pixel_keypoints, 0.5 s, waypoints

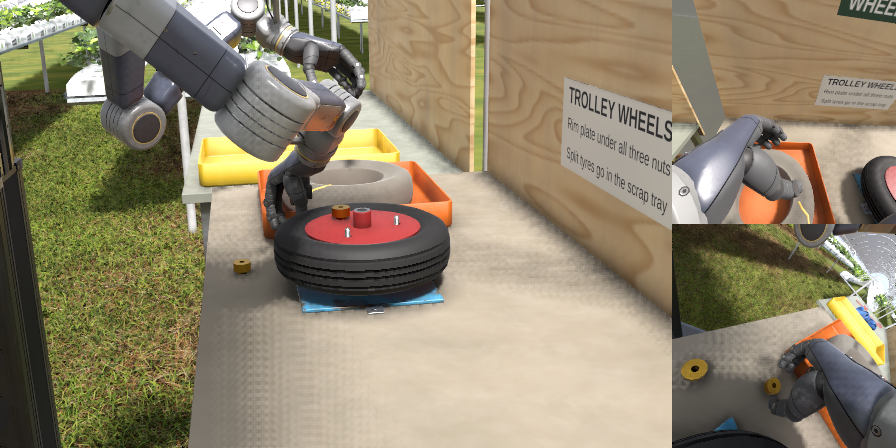R -78 2 1417, 3 96 29, -58 -22 78, 46, tips 15 16 124, 24 77 126, 6 77 125, -10 40 66, -21 39 59. L 6 -251 1569, 32 87 -38, -92 20 -33, 65, tips 15 -7 124, 21 -87 125, 4 -87 126, -13 -87 122, -28 -89 109. Base. Camera 457, -3 -96 -29

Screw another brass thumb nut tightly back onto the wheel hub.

R451423507460531514448523499t501512500i500489500m500490501r500501500l500500501 L482220500482301501522291500t500500500i500499500m500499500r500500500 B500500500
